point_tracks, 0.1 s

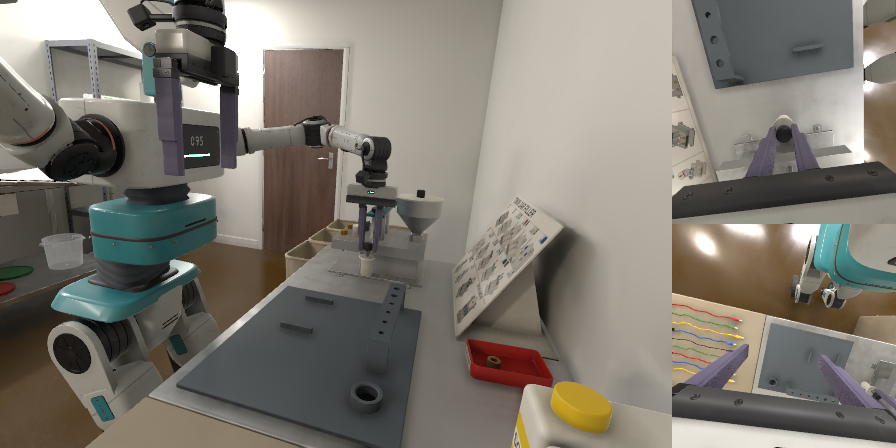R -196 -91 522, -6 97 24, 22 -22 95, 128. L 87 61 942, -6 97 24, -95 -13 28, 26. Base. Camera 394, 6 -97 -24
0: (201.2, 76.7, 0.493)
1: (170.8, 165.6, 0.451)
2: (229.2, 160.0, 0.592)
10: (370.8, 201.9, 0.913)
11: (358.9, 244.2, 0.949)
12: (375.7, 246.7, 0.936)
base: (0.000, 0.000, 0.000)

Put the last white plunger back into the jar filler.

10: (372.7, 183.6, 0.902)
11: (365.3, 227.8, 0.935)
12: (372.6, 228.7, 0.929)
